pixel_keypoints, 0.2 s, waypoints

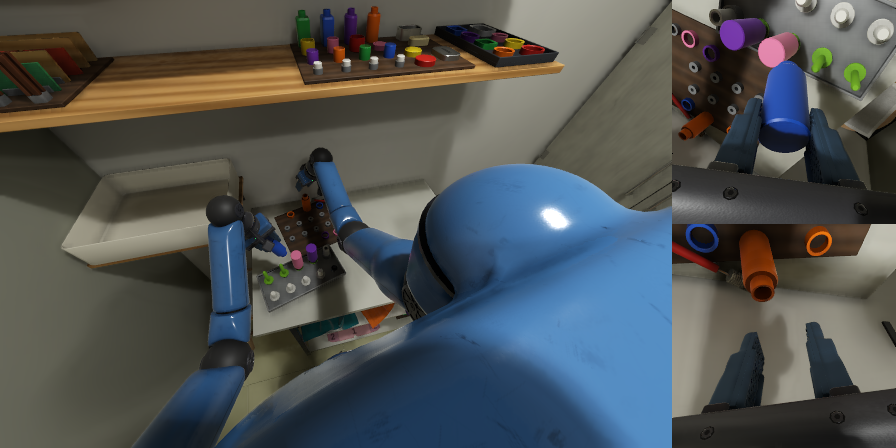R -141 -165 961, -41 25 88, -74 47 -48, 39. L -207 58 707, 20 38 90, -76 64 -11, 39. Base. Head -38 52. Camera 1638, 0 -61 -79

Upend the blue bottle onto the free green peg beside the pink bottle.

R474429541473441538462450543 L429512538430539528443528538 B500500500
